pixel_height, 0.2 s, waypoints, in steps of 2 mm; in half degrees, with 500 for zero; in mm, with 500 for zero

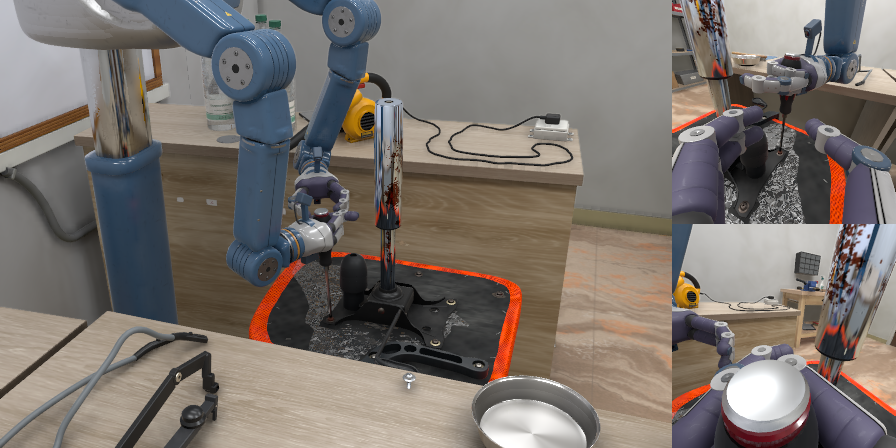R 24 527 1166, 71 -1 70, 69 -12 -71, 0, tips 0 0 139, 12 -32 64, -12 -32 63. L -37 551 1239, 11 14 -98, -99 0 -11, 42, tips 0 30 145, 12 -29 147, -12 -29 147. Camera 1364, -1 42 91, 100 2 0

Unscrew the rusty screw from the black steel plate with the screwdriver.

R350218415499496501500t500507497i500545458m500547459 L322213406500500500501t500500500i500499500m500500500
